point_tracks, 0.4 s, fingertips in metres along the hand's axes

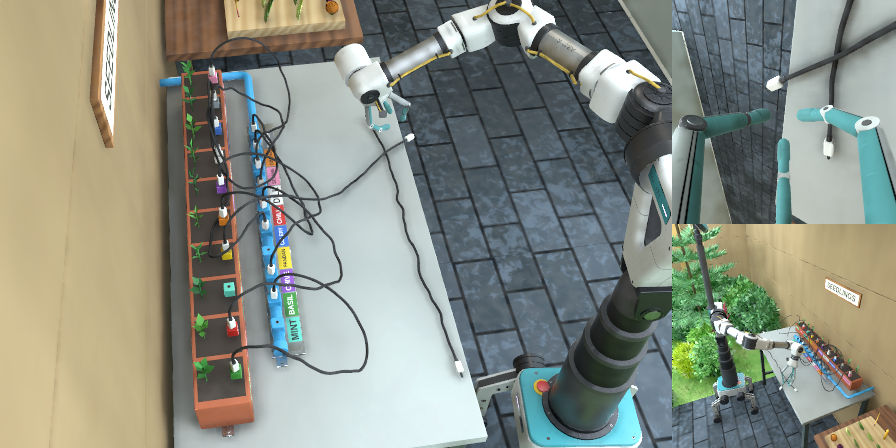R 151 -282 2058, 37 31 87, -91 -3 40, 36, tips 0 -24 200, 21 12 200, -21 12 199. Base. Camera 2294, 0 -62 -78
0: (377.0, 96.8, 1.953)
1: (401.7, 116.9, 2.047)
2: (381.9, 117.3, 2.069)
3 thumb: (0.000, -0.024, 0.200)
4 index: (0.021, 0.012, 0.200)
5 middle: (-0.021, 0.012, 0.199)
base: (0.000, 0.000, 0.000)

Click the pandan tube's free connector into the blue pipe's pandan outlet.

0: (387.5, 84.6, 1.962)
1: (400.9, 118.1, 2.052)
2: (383.7, 111.3, 2.074)
3 thumb: (0.000, -0.023, 0.200)
4 index: (0.019, 0.011, 0.200)
5 middle: (-0.020, 0.012, 0.199)
